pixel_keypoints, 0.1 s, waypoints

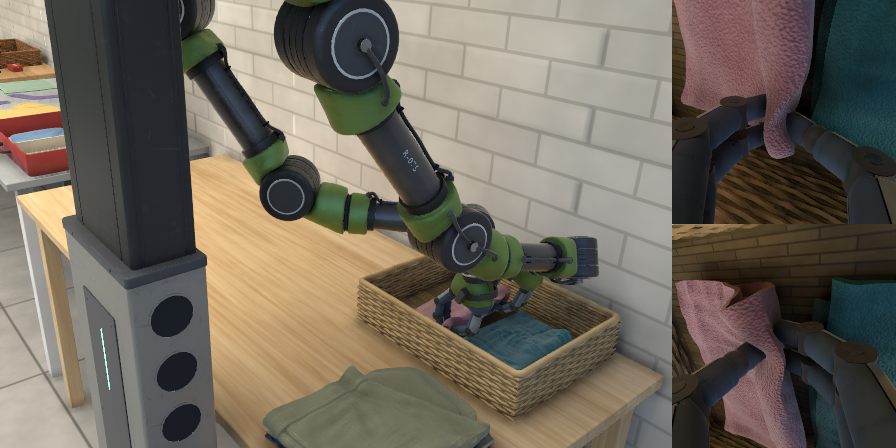R 350 170 1422, -28 69 67, 55 68 -48, 3, tips 0 -20 145, 12 0 146, -12 1 145. L 230 206 1333, -28 69 67, 56 68 -48, 4, tips 0 7 143, 12 -15 147, -12 -14 146. Base. Camera 777, 2 -91 -41

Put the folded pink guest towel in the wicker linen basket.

R687561500658612499664620501t500527488i500480488m500482490 L637596500615657501610646499t500478487i500521490m500521490 B500499500
